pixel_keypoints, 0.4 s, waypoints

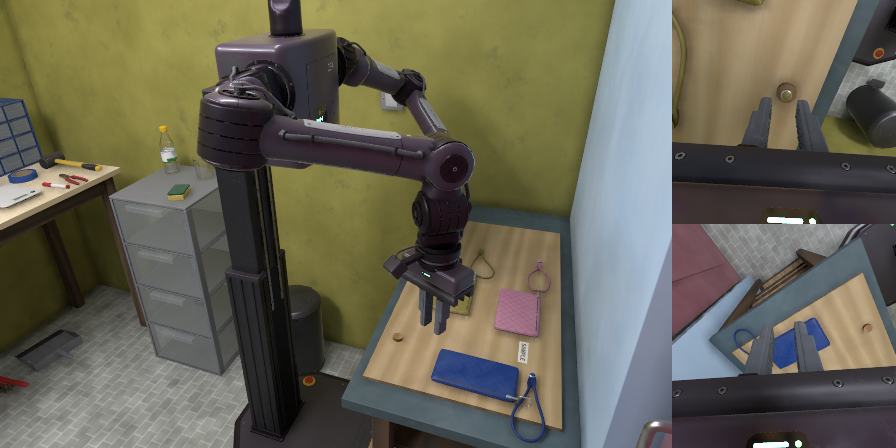R 163 164 794, 4 88 47, -63 -34 70, 20. L 293 59 1422, 5 89 46, -98 -5 20, 24. Base. Camera 1650, -4 -88 -47

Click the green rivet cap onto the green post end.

R599554500 L597488510587540510602541510
